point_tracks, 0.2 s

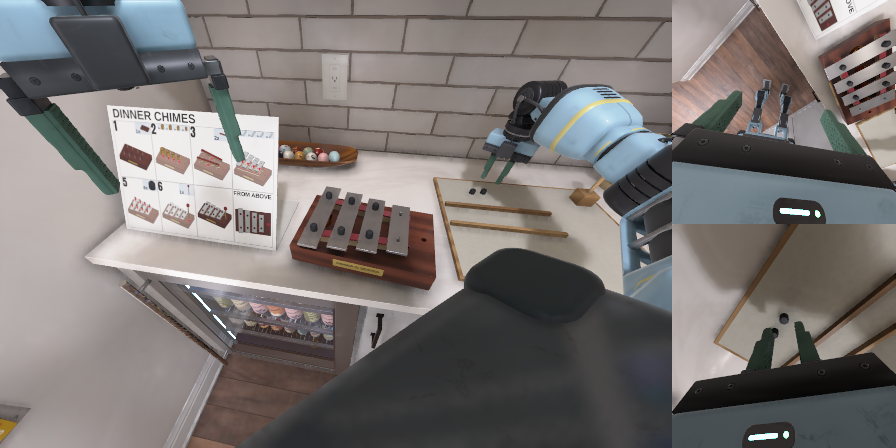R 457 -138 656, -1 70 71, 70 51 -49, 30. L -166 -64 233, 0 71 71, 86 -36 36, 110. Base. Camera 438, 0 -71 -71
0: (515.1, 135.5, 0.570)
1: (482.5, 172.3, 0.668)
2: (500.4, 179.3, 0.643)
10: (84.4, -1.9, 0.149)
11: (238.9, 146.5, 0.257)
12: (98.1, 179.5, 0.210)
base: (0.000, 0.000, 0.000)

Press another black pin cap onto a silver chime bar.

0: (510.8, 142.3, 0.583)
1: (479.6, 177.5, 0.681)
2: (497.2, 184.4, 0.656)
10: (84.4, -1.9, 0.148)
11: (238.9, 146.6, 0.257)
12: (98.0, 179.6, 0.210)
